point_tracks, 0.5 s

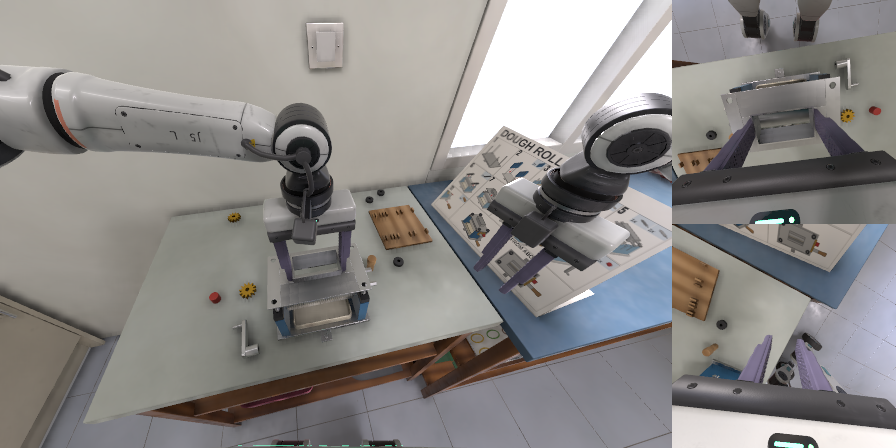R 287 92 405, 0 69 72, 50 63 -60, 40. L -38 86 437, 0 70 71, -98 15 -14, 91. Base. Head 0 46. Camera 531, 0 -70 -72
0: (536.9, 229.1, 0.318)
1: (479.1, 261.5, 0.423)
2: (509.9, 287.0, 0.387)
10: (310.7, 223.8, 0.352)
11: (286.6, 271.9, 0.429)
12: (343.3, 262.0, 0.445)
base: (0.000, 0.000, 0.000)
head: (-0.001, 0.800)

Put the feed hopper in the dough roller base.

0: (536.9, 229.1, 0.318)
1: (479.0, 261.5, 0.423)
2: (509.8, 287.0, 0.387)
10: (311.8, 226.8, 0.354)
11: (290.2, 273.5, 0.432)
12: (341.4, 264.6, 0.447)
head: (-0.003, 0.800)
